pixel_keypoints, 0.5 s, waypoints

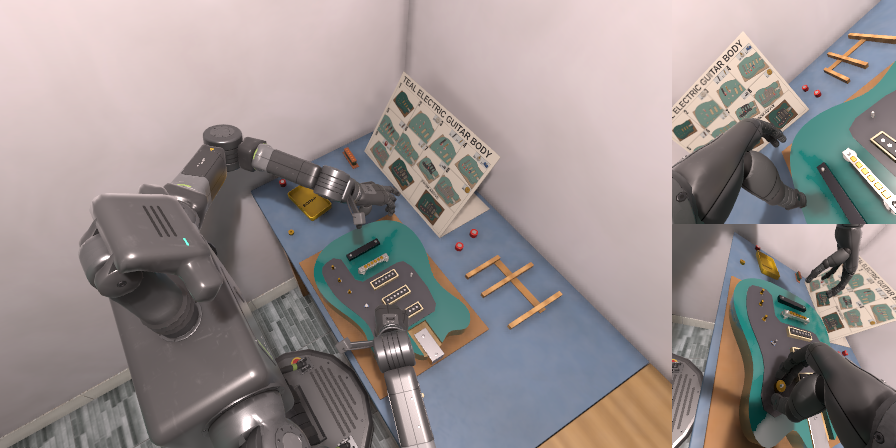R 119 267 1011, 9 55 83, 3 -84 55, 20, tips 15 28 124, 24 64 125, 5 62 124, -10 42 56, -22 42 51. L 107 -18 1114, 8 54 84, -90 40 -17, 79, tips 16 2 125, 21 -92 126, 4 -92 126, -16 -136 106, -28 -60 108. Base. Camera 1890, -9 -54 -84

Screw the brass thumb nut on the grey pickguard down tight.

R547633501553663507541653496t499501500i500501500m500500500r500500500l501499500 L538449500523499501553479500t500500500m500500500r500500500l500499500
